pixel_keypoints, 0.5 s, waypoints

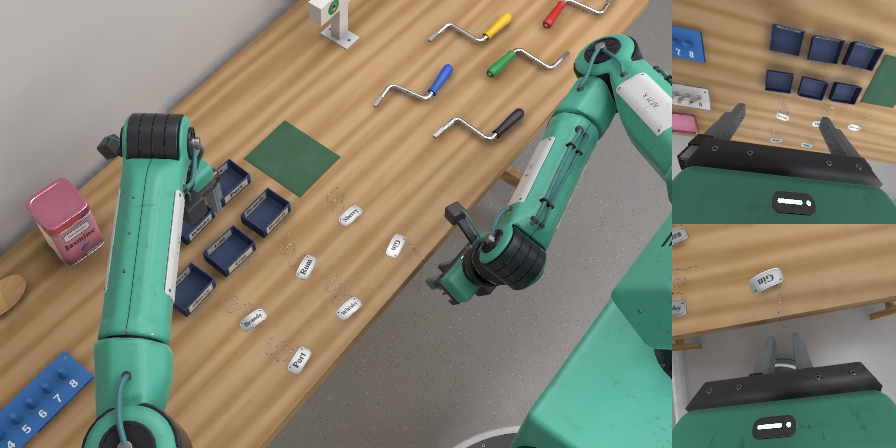R 169 84 1399, -39 18 91, 64 -66 40, 24. L -214 11 1215, 1 52 85, 63 -66 40, 110. Camera 2043, 0 -52 -85

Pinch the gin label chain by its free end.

R645622561588619549603592548 L335439500380466500316557500
